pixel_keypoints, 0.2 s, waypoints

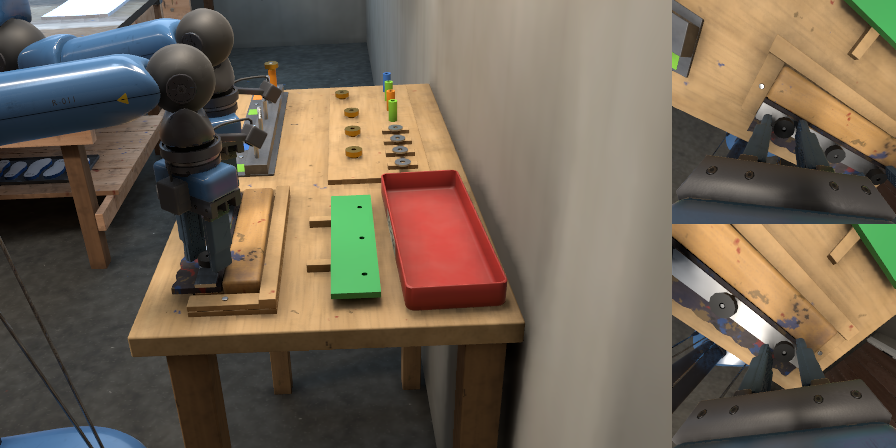R -160 37 866, 4 88 48, 79 26 -55, 35. L -162 -50 1024, 5 88 48, 37 43 -82, 35. Base. Camera 492, -4 -88 -48

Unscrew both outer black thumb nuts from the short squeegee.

R358411501368537492375546510 L379334500389453514391445487 B500500500
